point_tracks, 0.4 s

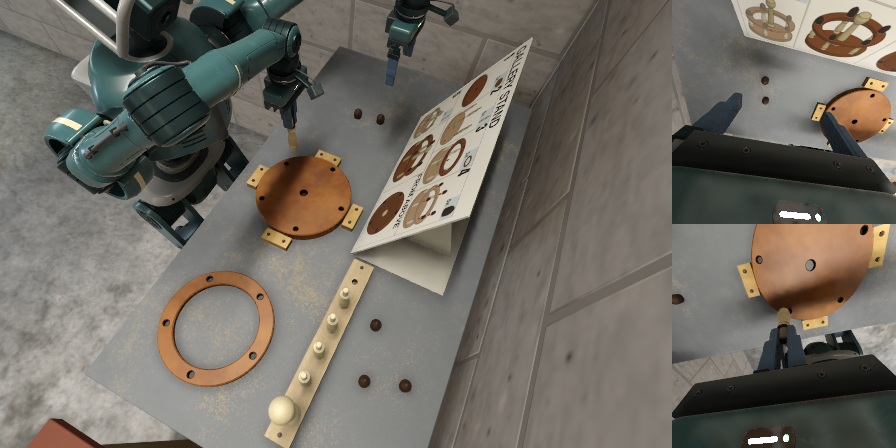R -108 -243 863, -3 49 87, -43 78 -46, 10. L 152 -379 873, -3 49 87, -44 78 -45, 110. Base. Camera 820, 2 -49 -87
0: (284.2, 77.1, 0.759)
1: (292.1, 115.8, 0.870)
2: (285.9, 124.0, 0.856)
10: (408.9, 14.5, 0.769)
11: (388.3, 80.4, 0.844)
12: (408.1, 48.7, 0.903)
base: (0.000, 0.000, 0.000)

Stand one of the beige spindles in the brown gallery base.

0: (274.4, 82.8, 0.769)
1: (282.2, 121.6, 0.878)
2: (277.9, 127.1, 0.868)
10: (408.9, 14.6, 0.769)
11: (388.3, 80.5, 0.844)
12: (408.1, 48.8, 0.903)
